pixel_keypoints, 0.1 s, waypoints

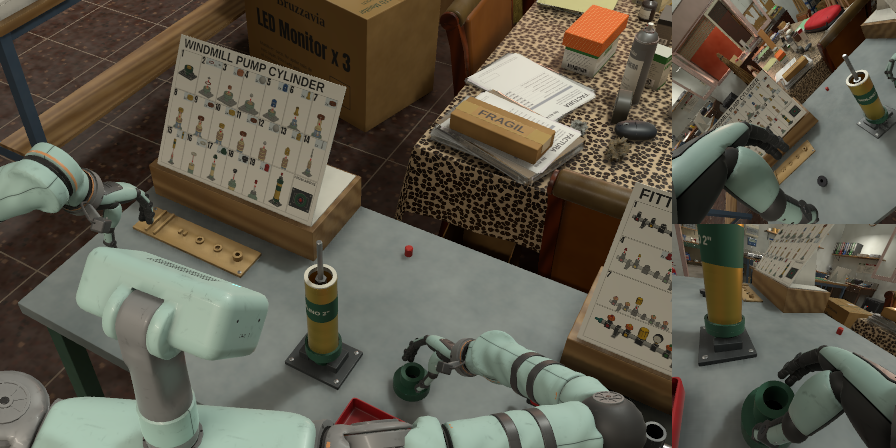R 144 271 1404, -52 69 51, -20 -68 71, 54, tips 13 6 105, 20 72 105, 5 73 105. L -316 12 1169, 1 72 69, -47 61 -63, 63, tips 12 -1 104, 20 -77 105, 6 -77 105. Base. Camera 1214, -1 -72 -69

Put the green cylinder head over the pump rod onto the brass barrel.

R615662504583746504571697504t500500500i500500500m500500500 L277420499274538498311485500t500500500i500500500m500499500 B500499500
